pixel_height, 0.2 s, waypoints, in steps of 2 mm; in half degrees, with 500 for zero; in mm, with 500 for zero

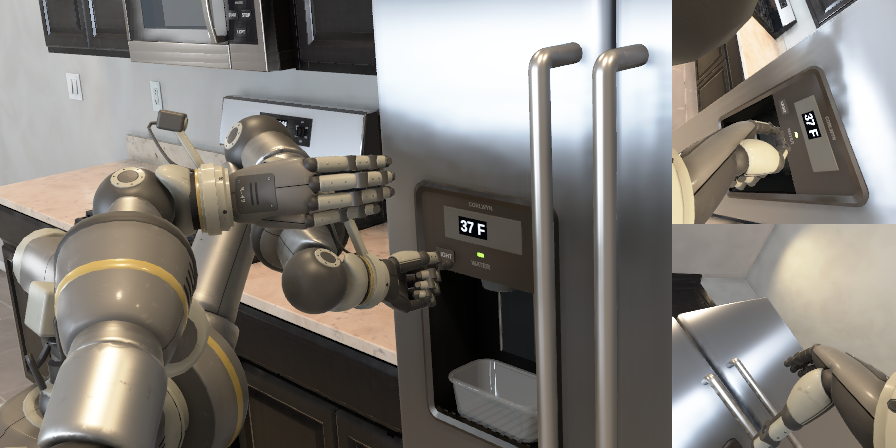R -8 204 904, 72 13 68, 69 -17 -70, 81, tips 13 -10 103, 18 89 104, 3 90 105, -11 90 102, -24 88 86. L 115 381 1123, 99 -4 10, 7 -50 -86, 0, tips 27 -66 79, 24 -93 102, 4 -34 53, -8 -32 50, -18 -32 46. Camera 1693, -2 27 96, 100 8 0

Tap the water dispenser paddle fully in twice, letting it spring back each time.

R344170744 L485316619479480487500t500500500i500500500m500500500r500500500l500500500
